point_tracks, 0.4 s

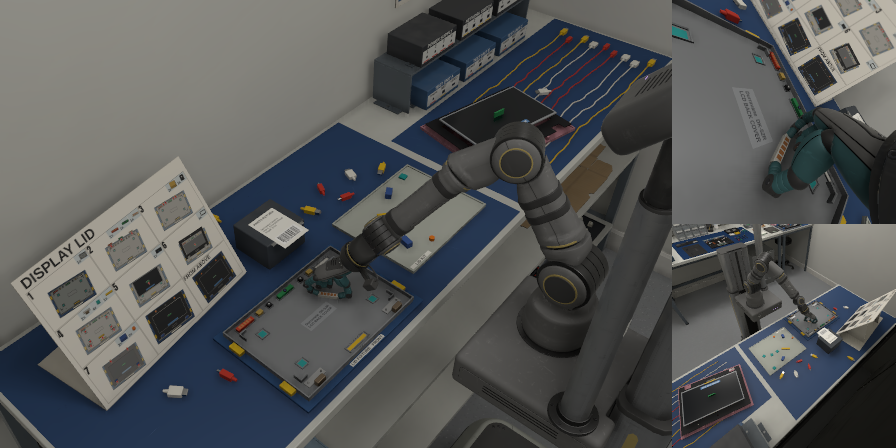R -16 155 1532, 0 73 68, -98 -12 13, 25, tips 13 13 91, 14 65 91, 5 37 55. Base. Camera 1169, 0 -73 -68
0: (327.0, 256.3, 1.451)
1: (338.0, 297.0, 1.529)
2: (317.3, 294.3, 1.535)
3: (0.013, 0.013, 0.091)
4: (0.014, 0.065, 0.091)
5: (0.005, 0.037, 0.055)
base: (0.000, 0.000, 0.000)

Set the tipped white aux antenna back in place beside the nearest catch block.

0: (326.2, 242.1, 1.438)
1: (333.6, 284.4, 1.516)
2: (320.3, 280.7, 1.524)
3: (0.014, 0.018, 0.090)
4: (0.014, 0.059, 0.090)
5: (0.005, 0.038, 0.052)
